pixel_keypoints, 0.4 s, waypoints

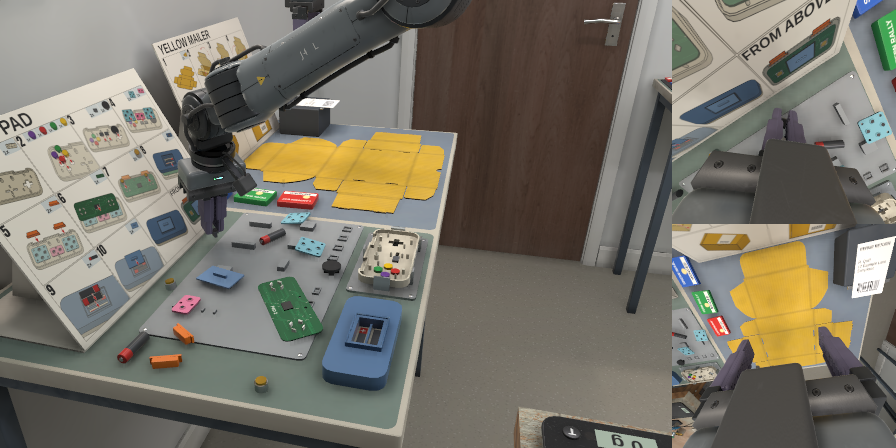R -60 -387 1241, 0 89 45, 24 -44 87, 94. L -207 -2 958, -13 77 62, 85 -24 48, 9. Base. Camera 470, 0 -89 -45

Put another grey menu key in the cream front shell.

R471147500 L403393481410483482397487487
